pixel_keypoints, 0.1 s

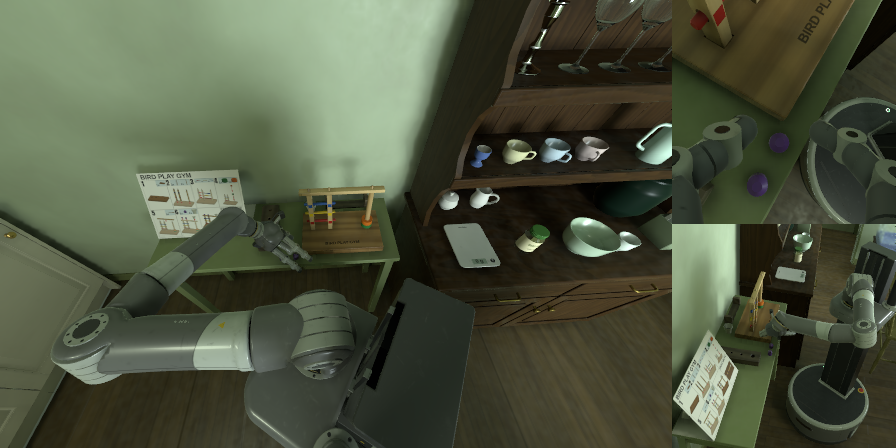R -176 76 956, 53 30 79, 52 62 -59, 44, tips 0 -35 176, 30 125 157, 0 32 178, -30 123 159. Base. Head -62 52. Camera 1693, 0 -61 -79

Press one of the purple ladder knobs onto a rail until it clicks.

R433523524453526519457543520t500500500i500501500m500500500r500502498 E500500
